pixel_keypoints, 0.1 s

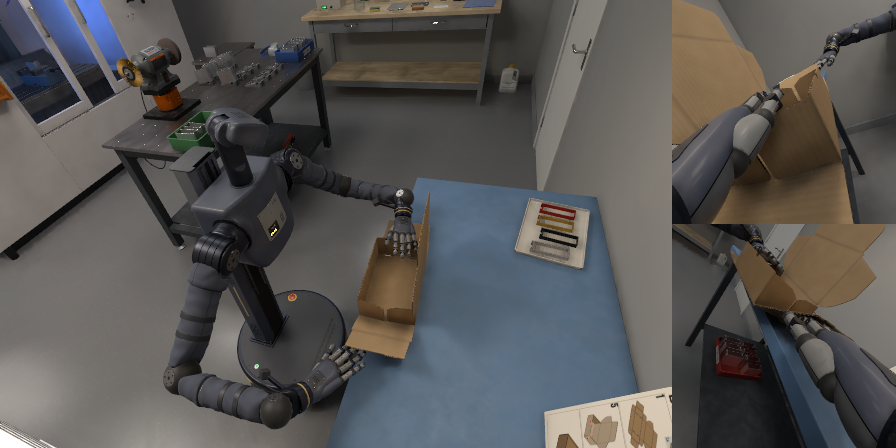R 4 416 981, 44 42 79, 61 -79 8, 29, tips 56 104 75, 27 143 97, 4 153 102, -17 142 101, -39 123 85. L 208 106 1248, -11 98 14, 8 -13 99, 30, tips 54 -104 75, 27 -144 96, 4 -154 102, -17 -145 97, -40 -123 84. Base. Camera 1783, -12 -73 -67

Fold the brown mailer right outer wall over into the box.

R483708485498726488510699489t500500500i500499500m500500501r500503496l500500500 L563495502557544507559549499t502501501m501501501r500500500l500502502 B500500500
